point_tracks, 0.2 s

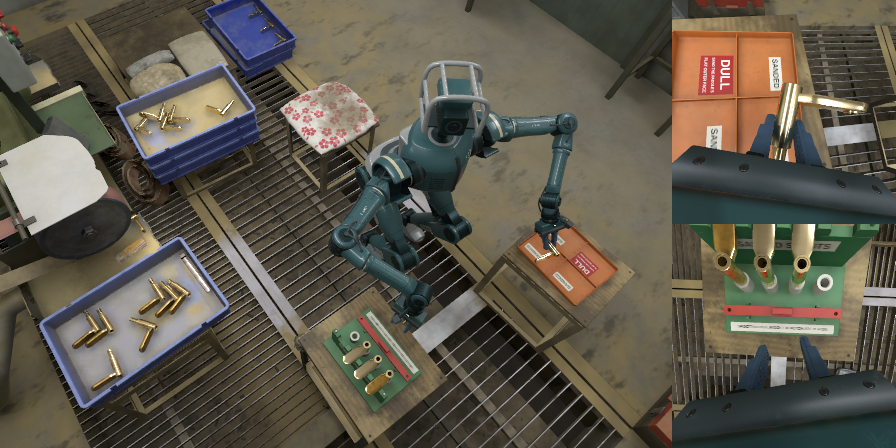R 224 350 1591, -22 62 76, -79 -57 24, 44. L 883 88 1886, 21 86 47, -94 31 -15, 27. Base. Camera 2259, 2 -48 -88
0: (411.2, 307.1, 1.501)
1: (406.8, 329.3, 1.584)
2: (391.8, 317.9, 1.599)
10: (549.2, 219.2, 1.829)
11: (543.8, 246.0, 1.882)
12: (553.6, 242.4, 1.890)
base: (0.000, 0.000, 0.000)

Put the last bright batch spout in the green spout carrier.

0: (425.6, 305.7, 1.493)
1: (420.6, 324.1, 1.587)
2: (406.6, 311.3, 1.601)
10: (545.9, 220.0, 1.814)
11: (542.6, 246.9, 1.864)
12: (547.2, 245.8, 1.865)
